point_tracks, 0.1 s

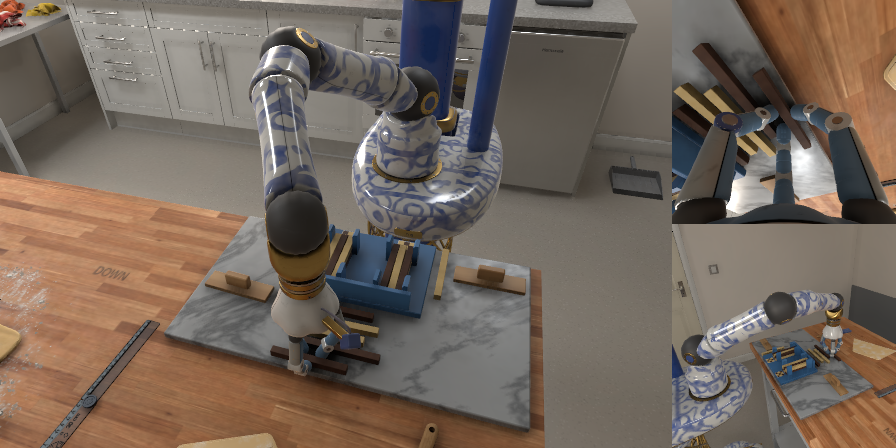R -39 193 715, 3 77 63, -98 15 -15, 17, tips 0 -16 147, 15 9 147, -14 8 147. Base. Camera 625, -3 -78 -63
0: (303.4, 298.2, 0.640)
1: (321.1, 350.3, 0.718)
2: (296.5, 355.2, 0.713)
3: (0.000, -0.016, 0.147)
4: (0.015, 0.009, 0.147)
5: (-0.014, 0.008, 0.147)
base: (0.000, 0.000, 0.000)

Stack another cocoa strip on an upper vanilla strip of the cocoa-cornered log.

0: (302.8, 298.2, 0.640)
1: (318.7, 350.8, 0.718)
2: (297.8, 354.9, 0.713)
3: (0.000, -0.014, 0.146)
4: (0.012, 0.007, 0.146)
5: (-0.011, 0.007, 0.146)
